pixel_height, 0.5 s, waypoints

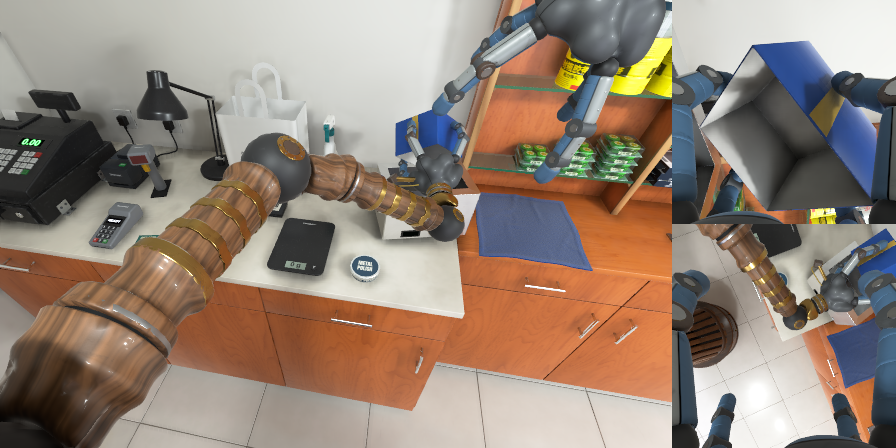R 245 208 451, -25 92 29, 95 17 26, 195, tips 0 -110 179, 109 0 179, 0 109 179, -109 0 179. L 256 480 818, 5 -13 99, -71 -70 -6, 135, tips 0 79 179, 76 0 179, 0 -76 179, -77 0 179. Camera 777, 0 69 72, 100 0 0

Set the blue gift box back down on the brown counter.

R510107569500500500500i500500500 L422133302438499501485t500487500i479500498m501520499r520500499
